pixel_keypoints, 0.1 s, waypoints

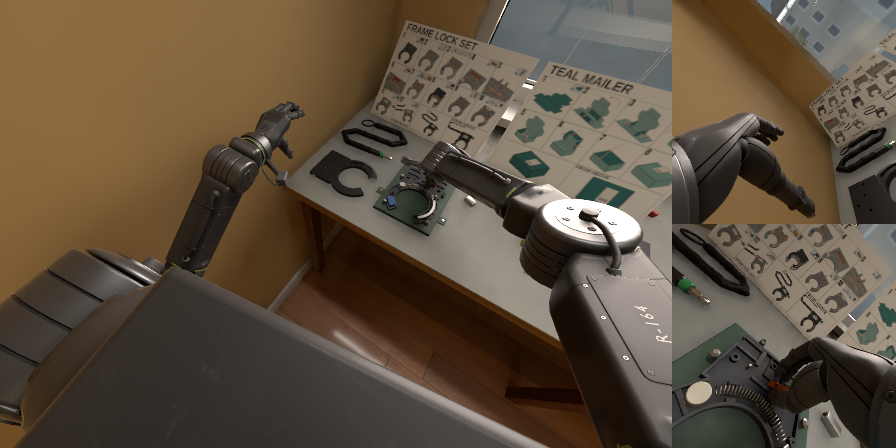R 283 -127 738, 3 49 87, 57 -72 39, 19, tips 13 24 105, 20 55 106, 5 57 105, -8 34 53, -18 33 47. L -96 -209 571, 28 -16 94, -28 93 24, 81, tips 13 10 103, 18 -89 104, 3 -90 105, -11 -90 102, -24 -88 86. Base. Camera 1366, 0 -54 -84

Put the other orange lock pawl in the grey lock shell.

R610381469594433476597423471t500501500i500501499m500497500r500500502l500500501 L430347499t500500500 B500501500
